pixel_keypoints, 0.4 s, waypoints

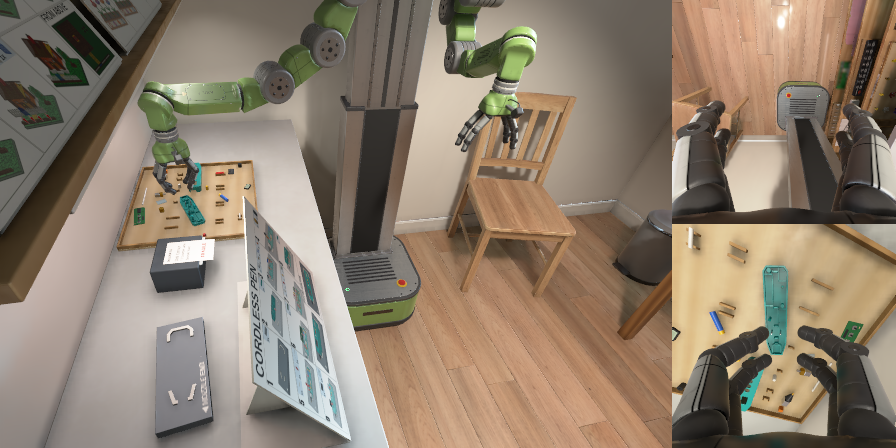R -461 -115 1111, -5 78 63, -81 34 -48, 31, tips 18 -24 147, 18 23 146, -18 23 146, -18 -23 146. L 425 -229 1070, -5 77 63, -98 8 -18, 126, tips 18 74 147, 18 -74 147, -18 -74 147, -18 74 147. Base. Camera 734, 5 -77 -63

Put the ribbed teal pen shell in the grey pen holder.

R335390505351441502337447506t500500500i500500500m500500500r500500500 L661317500 B500500500
